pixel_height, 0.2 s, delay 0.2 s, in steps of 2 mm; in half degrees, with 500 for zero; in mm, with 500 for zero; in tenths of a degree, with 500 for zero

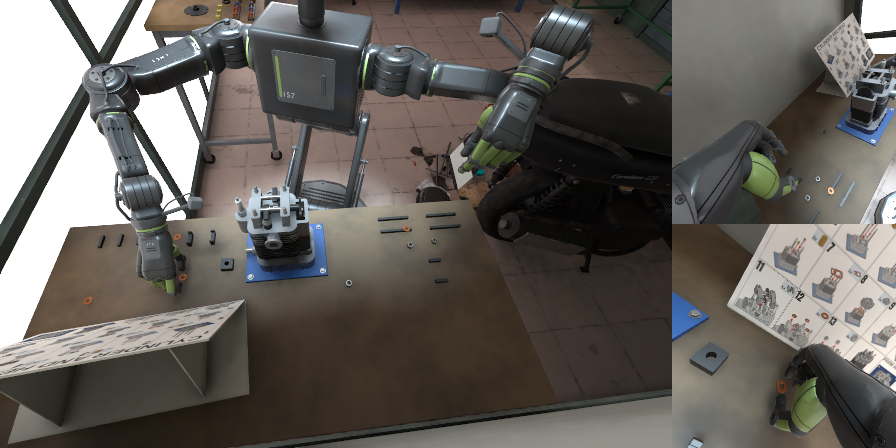R -342 700 302, 5 100 0, 11 0 -99, 15, tips 17 26 106, 17 68 108, 6 44 74, -10 40 66, -21 39 60. L 254 407 420, -24 97 7, 32 1 95, 17, tips 15 -24 125, 15 -69 125, 6 -43 75, -10 -40 66, -21 -39 60. Base. Camera 1498, 3 83 55, 100 -3 0

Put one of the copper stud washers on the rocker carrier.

R181278397500500500499t500500500i499499500m500500500r500500500l500500500 L465158546500500500501t500499499i500500500m500500500r500500500l500500500 B500500500
